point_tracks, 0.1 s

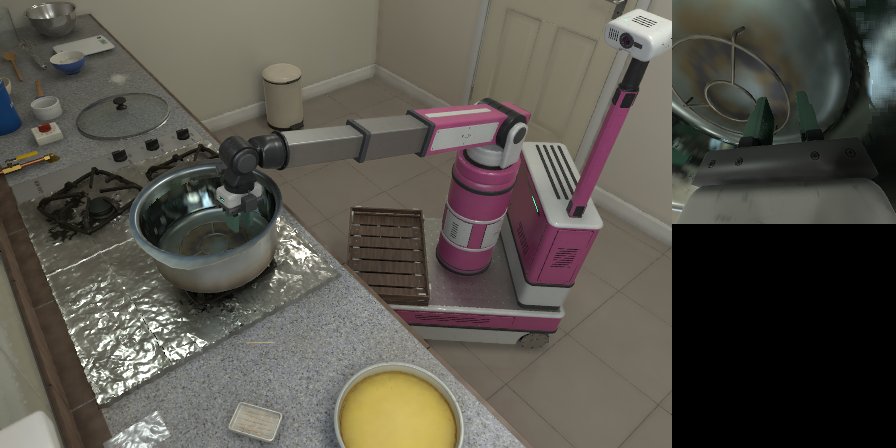R -234 -6 1210, -11 80 60, 70 -36 61, 30. Camera 912, 0 -74 -68
0: (238.3, 178.9, 1.138)
1: (230.1, 224.5, 1.195)
2: (247.2, 217.0, 1.225)

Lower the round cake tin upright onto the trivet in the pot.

0: (233.3, 164.6, 1.105)
1: (224.8, 212.4, 1.160)
2: (242.3, 205.1, 1.192)
